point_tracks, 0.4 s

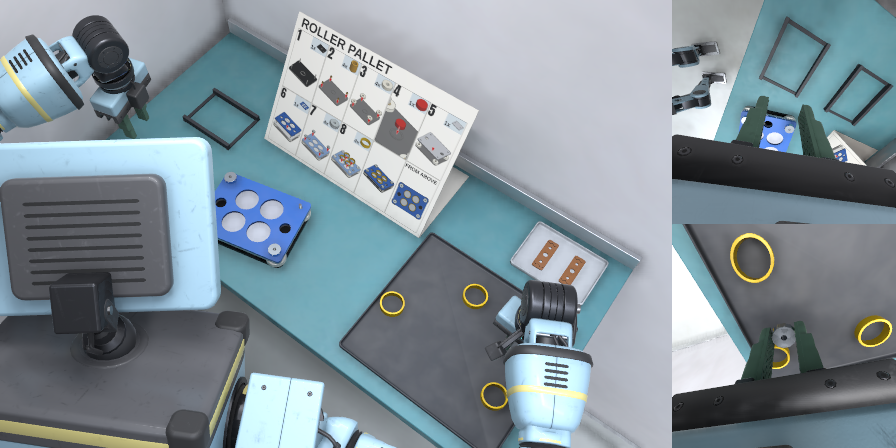R 322 222 1201, 1 48 88, -73 -59 34, 24. L -379 -191 1285, 2 49 87, 39 -81 44, 35. Base. Camera 1231, -2 -50 -87
0: (533.1, 324.6, 1.096)
1: (527.1, 356.7, 1.194)
2: (506.6, 340.3, 1.209)
10: (116.1, 79.7, 1.180)
11: (142.7, 111.5, 1.298)
12: (127.4, 133.2, 1.273)
base: (0.000, 0.000, 0.000)

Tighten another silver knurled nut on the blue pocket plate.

0: (489.9, 289.0, 1.105)
1: (482.6, 318.9, 1.207)
2: (472.1, 313.7, 1.212)
10: (154.1, 127.3, 1.205)
11: (176.7, 154.3, 1.322)
12: (162.6, 176.5, 1.297)
